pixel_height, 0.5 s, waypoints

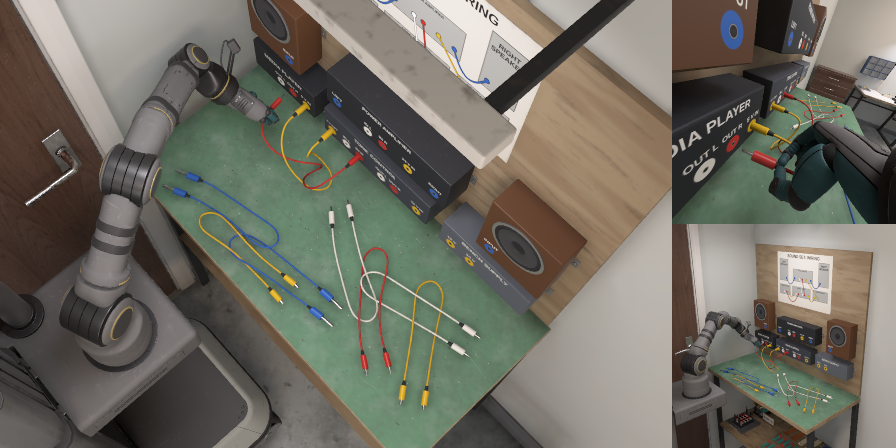R -136 1479 868, 37 88 31, 65 0 -76, 0, tips 13 29 91, 16 41 92, 6 38 52. Base. Camera 1593, 0 92 39, 100 0 0

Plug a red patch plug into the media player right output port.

R272111114502500502500t502510495i502491494 B500500500
